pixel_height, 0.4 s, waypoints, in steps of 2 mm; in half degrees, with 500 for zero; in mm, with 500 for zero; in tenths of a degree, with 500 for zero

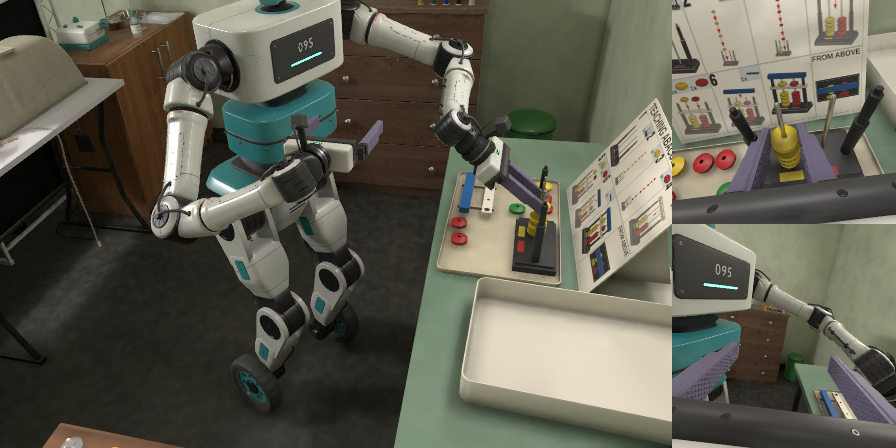R -10 535 1094, 35 7 93, 94 -3 -35, 128. L 408 733 1068, 75 63 -22, -28 0 -96, 36. Base. Camera 1645, -3 58 81, 100 6 0

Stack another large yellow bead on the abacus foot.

R345124555 L539205451500500500515 B500500500
